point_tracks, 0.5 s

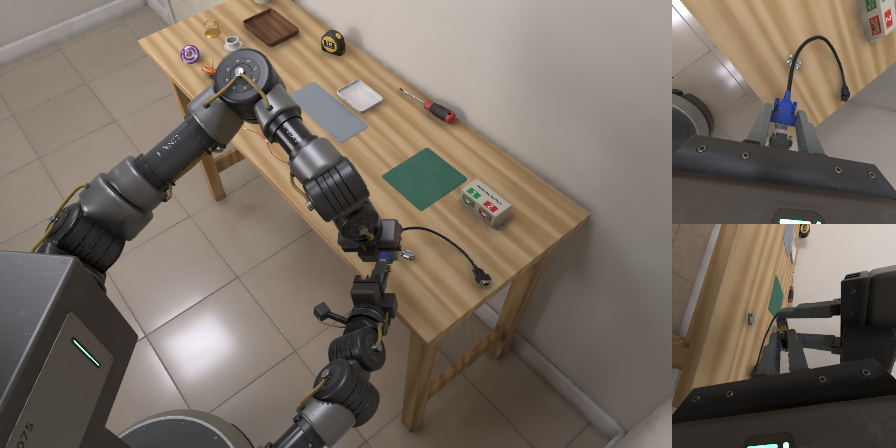R 89 92 1076, 26 -59 76, -24 -80 -55, 12. L 96 60 1101, 34 40 85, 94 -4 -35, 33. Camera 1049, -6 -60 -79
0: (367.4, 314.4, 0.985)
1: (382.3, 276.2, 1.085)
2: (379.2, 263.9, 1.067)
10: (365.5, 230.0, 0.999)
11: (395.7, 253.0, 1.092)
12: (370.2, 253.4, 1.110)

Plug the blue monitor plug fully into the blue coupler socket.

0: (367.5, 314.4, 0.985)
1: (381.8, 273.9, 1.082)
2: (379.8, 266.2, 1.071)
10: (366.3, 231.5, 0.993)
11: (388.6, 254.6, 1.092)
12: (378.9, 254.8, 1.099)
